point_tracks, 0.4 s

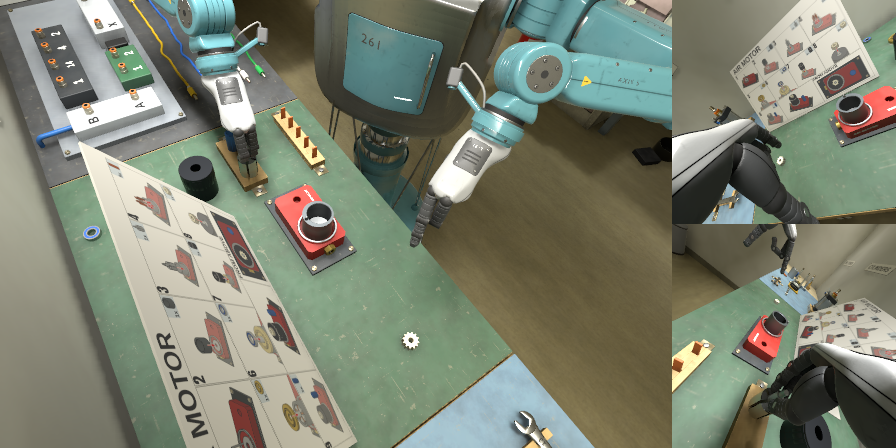R -164 -135 720, -8 54 84, 33 81 -49, 7, tips 15 34 125, 24 56 125, 7 55 126. L 147 -16 597, -8 54 84, 57 -67 48, 72, tips 15 12 123, 15 -106 124, 6 -44 75. Base. Camera 621, 8 -54 -84
0: (235.7, 94.6, 0.619)
1: (242.6, 143.0, 0.727)
2: (245.9, 153.6, 0.714)
3: (0.015, 0.034, 0.125)
4: (0.024, 0.056, 0.125)
5: (0.007, 0.055, 0.126)
10: (460.8, 158.1, 0.496)
11: (446.3, 192.9, 0.619)
12: (418.7, 233.3, 0.574)
13: (0.015, 0.012, 0.123)
14: (0.015, -0.106, 0.124)
15: (0.006, -0.044, 0.075)
base: (0.000, 0.000, 0.000)

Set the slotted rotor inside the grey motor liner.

0: (235.5, 93.6, 0.618)
1: (242.9, 143.5, 0.724)
2: (245.4, 151.5, 0.714)
3: (0.016, 0.046, 0.121)
4: (0.023, 0.052, 0.124)
5: (0.006, 0.050, 0.123)
10: (460.8, 158.0, 0.496)
11: (446.2, 193.0, 0.619)
12: (418.8, 233.0, 0.574)
14: (0.015, -0.105, 0.123)
